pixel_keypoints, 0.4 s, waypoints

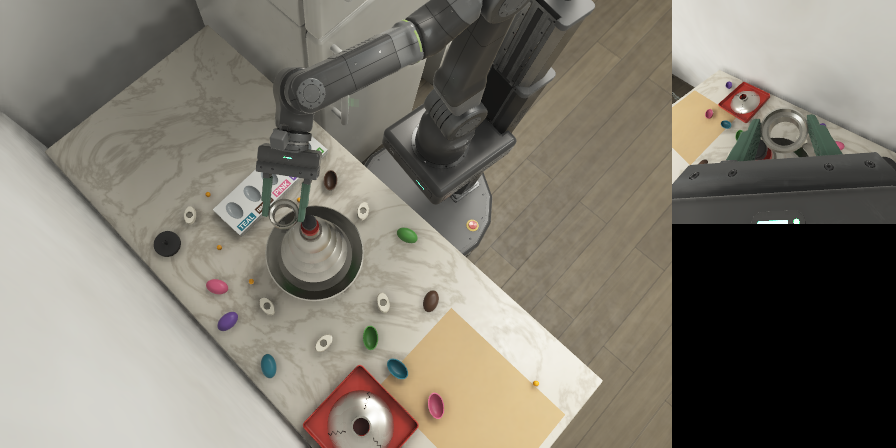R -98 -22 915, -13 95 28, -99 -15 4, 56. Camera 1266, 0 -30 -96

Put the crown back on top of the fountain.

R478393518490489518454482517
